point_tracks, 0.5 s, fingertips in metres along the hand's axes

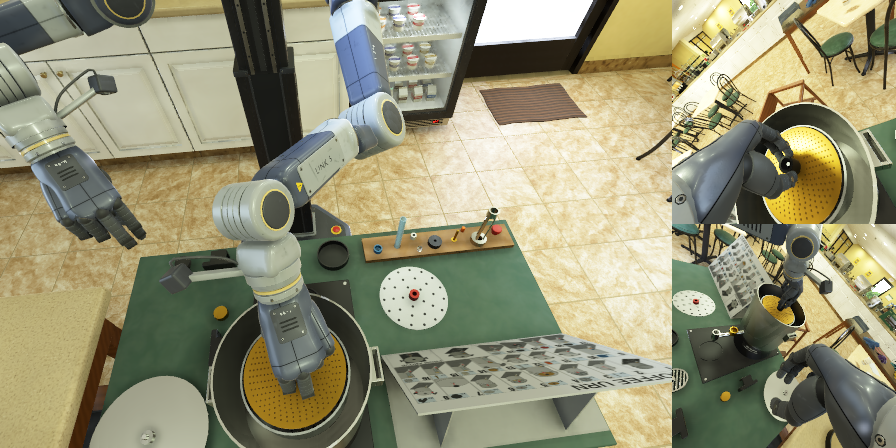R -325 5 547, 2 59 81, 66 60 -45, 28, tips 15 25 124, 23 69 126, 6 68 126, -10 40 66, -21 39 60. L -59 197 487, 2 59 81, -36 -75 55, 19, tips 16 -29 125, 24 -62 125, 7 -63 125, -10 -43 56, -22 -41 51. Base. Camera 807, -2 -59 -81
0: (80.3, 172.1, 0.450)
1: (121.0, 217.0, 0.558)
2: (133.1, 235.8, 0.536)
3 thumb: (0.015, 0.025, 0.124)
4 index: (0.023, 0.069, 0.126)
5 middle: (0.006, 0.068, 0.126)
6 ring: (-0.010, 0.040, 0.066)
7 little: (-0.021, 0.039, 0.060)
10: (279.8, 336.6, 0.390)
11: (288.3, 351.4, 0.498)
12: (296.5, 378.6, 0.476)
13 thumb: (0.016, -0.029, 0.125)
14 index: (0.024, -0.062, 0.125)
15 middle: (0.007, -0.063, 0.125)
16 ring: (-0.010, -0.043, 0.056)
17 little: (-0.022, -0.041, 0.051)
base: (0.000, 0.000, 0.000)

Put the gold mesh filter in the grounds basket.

0: (80.4, 171.8, 0.450)
1: (121.0, 216.7, 0.558)
2: (133.2, 235.7, 0.536)
7 little: (-0.021, 0.039, 0.059)
10: (280.9, 339.0, 0.398)
11: (290.6, 358.2, 0.501)
12: (295.5, 374.6, 0.488)
13 thumb: (0.017, -0.037, 0.123)
14 index: (0.023, -0.056, 0.125)
15 middle: (0.006, -0.060, 0.124)
17 little: (-0.021, -0.042, 0.052)
